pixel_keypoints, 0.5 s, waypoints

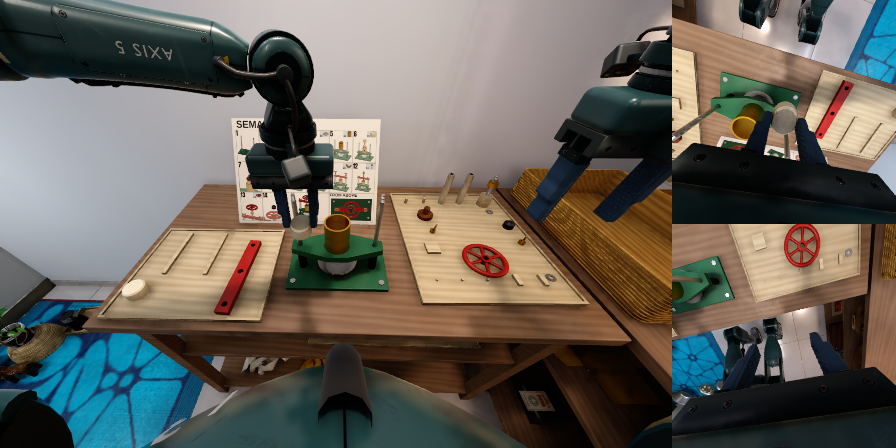R 280 -18 262, 1 74 67, 100 1 -3, 70. L -60 -8 374, -1 74 67, -100 0 -1, 34. Base. Head 2 42. Camera 465, 0 -74 -67

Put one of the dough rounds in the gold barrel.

R840302500 L501396667488485633514484632
